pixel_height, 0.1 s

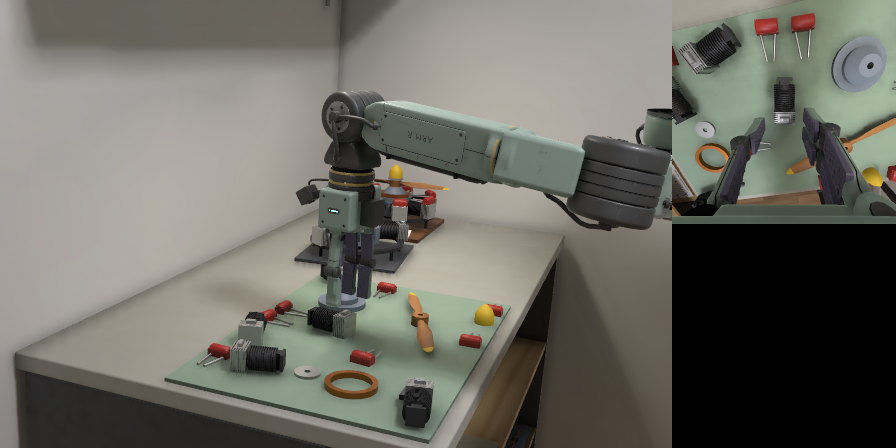R 32 366 1106, 0 100 0, 54 0 84, 48. Base. Camera 442, 1 24 97, 100 -5 0

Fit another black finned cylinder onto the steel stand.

R345290073 B500500500
